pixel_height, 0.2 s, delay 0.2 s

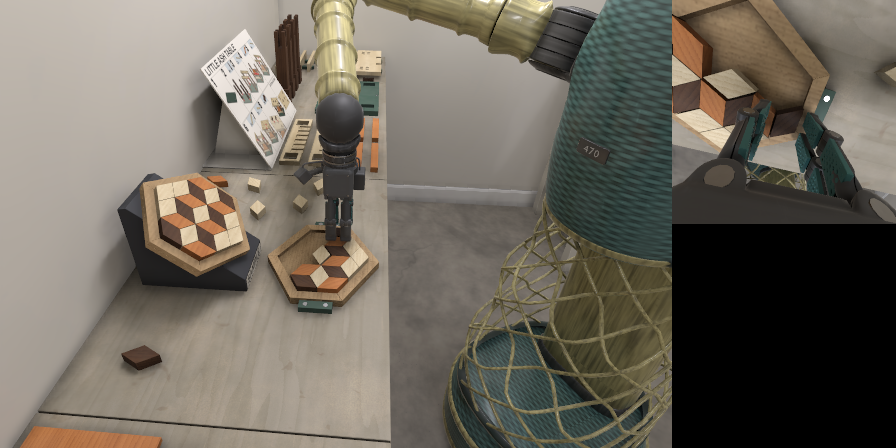R 9 538 749, 1 100 0, 9 0 100, 45. Base. Camera 584, 0 58 81, 100 0 0

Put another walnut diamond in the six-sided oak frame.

R337221052 B500500500
